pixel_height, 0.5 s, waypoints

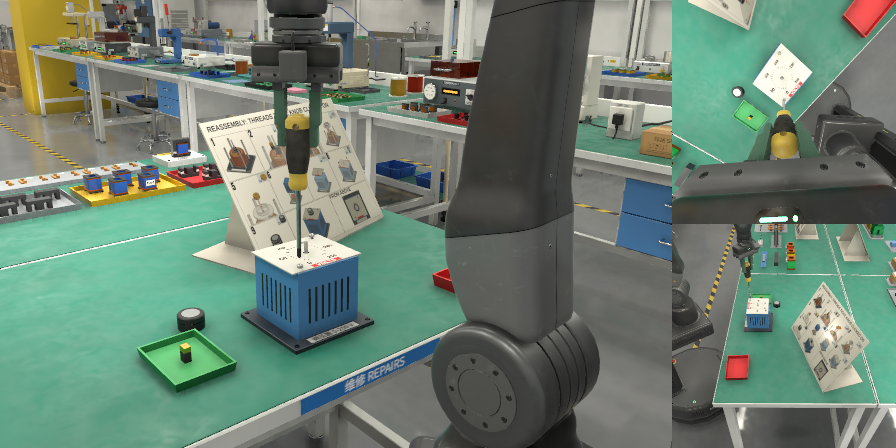R -49 167 843, 0 100 0, 99 0 -11, 31. Base. Camera 469, 0 32 95, 100 -1 0

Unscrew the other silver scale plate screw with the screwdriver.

R296140297499619501491 B500500500
